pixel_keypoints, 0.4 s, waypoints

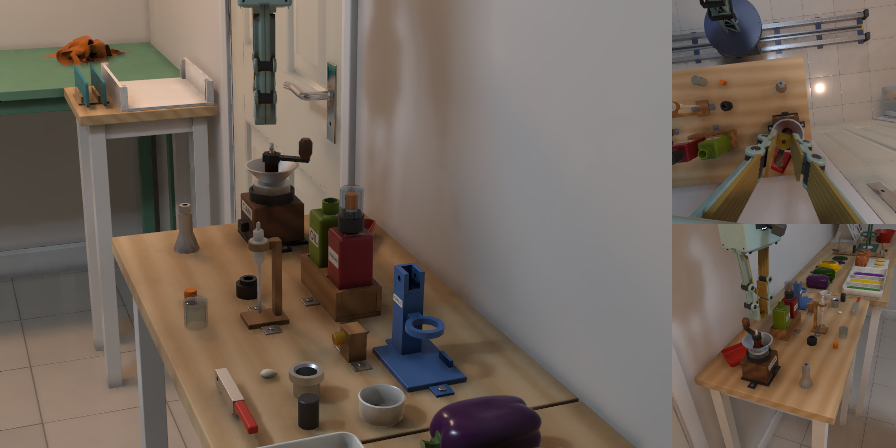R -111 -184 1636, -1 94 35, -10 -35 93, 27. Camera 629, 1 -94 -35

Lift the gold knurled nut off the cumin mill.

R416231491414348499422344482
